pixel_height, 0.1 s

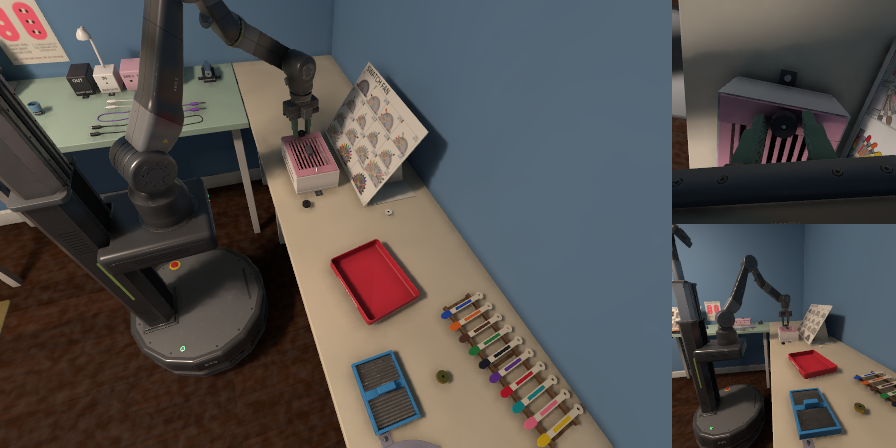R -75 654 923, 0 100 0, 81 0 59, 37. Base. Camera 749, 5 78 62, 100 -7 0

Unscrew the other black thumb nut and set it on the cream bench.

R301131095500500500463
